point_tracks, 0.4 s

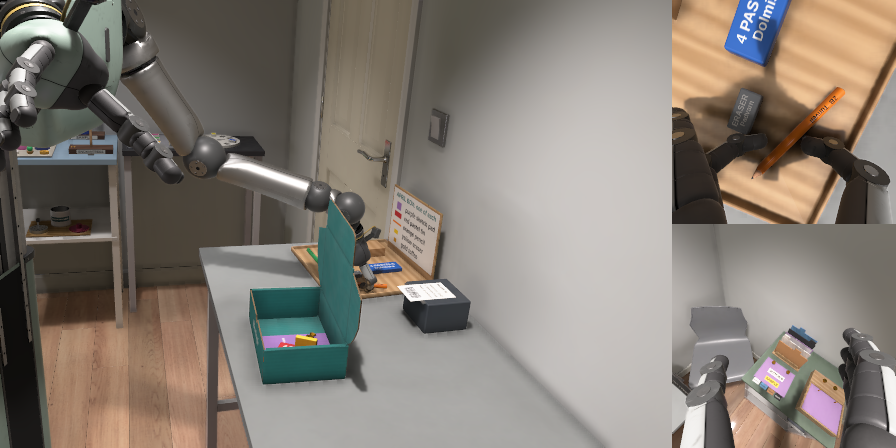R -195 -58 495, 52 74 -43, -55 -10 -83, 126, tips 0 -75 145, 23 74 147, 0 74 147, -23 74 147. L 53 155 1564, 10 82 56, 64 38 -67, 34, tips 0 27 129, 23 -102 130, 0 -25 131, -23 -102 130. Base. Camera 695, 8 -93 -35
0: (48.5, 58.7, 0.546)
1: (164.8, 167.2, 0.556)
2: (5.4, 130.8, 0.434)
3: (0.000, -0.075, 0.145)
4: (0.023, 0.074, 0.147)
5: (0.000, 0.074, 0.147)
6: (-0.023, 0.074, 0.147)
10: (351.8, 245.7, 1.497)
11: (362.7, 287.9, 1.546)
12: (348.8, 278.6, 1.582)
13: (0.000, 0.027, 0.129)
14: (0.023, -0.102, 0.130)
15: (0.000, -0.025, 0.131)
16: (-0.023, -0.102, 0.130)
base: (0.000, 0.000, 0.000)

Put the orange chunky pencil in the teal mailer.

0: (48.4, 58.8, 0.546)
1: (164.8, 167.2, 0.556)
2: (5.3, 131.0, 0.434)
10: (351.8, 246.7, 1.497)
11: (361.8, 288.3, 1.549)
12: (349.5, 280.0, 1.581)
13: (0.000, 0.022, 0.129)
14: (0.023, -0.103, 0.129)
15: (0.000, -0.020, 0.131)
16: (-0.023, -0.104, 0.129)
